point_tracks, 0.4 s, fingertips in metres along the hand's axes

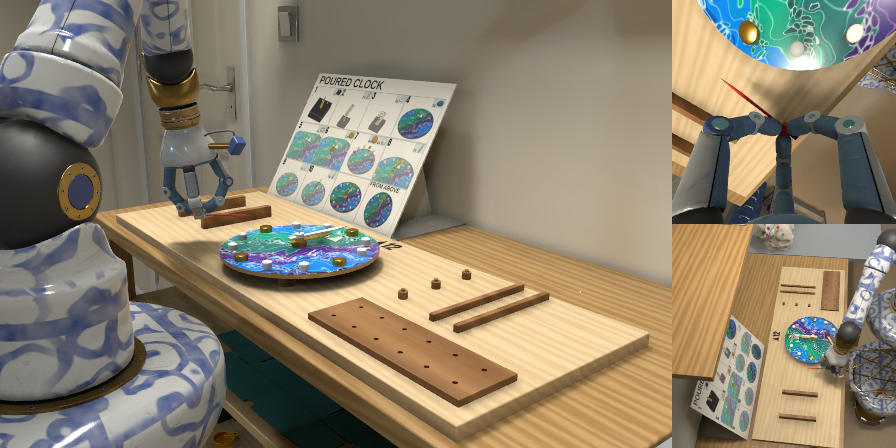R -216 -15 1075, 13 92 38, -78 33 -54, 9, tips 0 -12 132, 11 6 131, -11 6 131. Base. Camera 355, -1 -96 -28
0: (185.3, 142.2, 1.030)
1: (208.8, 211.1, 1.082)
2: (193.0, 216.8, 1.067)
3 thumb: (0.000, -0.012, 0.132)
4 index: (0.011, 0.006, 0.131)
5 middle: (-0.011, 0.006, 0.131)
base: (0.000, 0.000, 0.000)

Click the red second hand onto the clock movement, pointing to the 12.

0: (182.3, 154.6, 1.037)
1: (203.2, 223.2, 1.088)
2: (192.3, 227.3, 1.077)
3 thumb: (0.001, -0.005, 0.128)
4 index: (-0.002, 0.000, 0.121)
5 middle: (0.001, 0.001, 0.123)
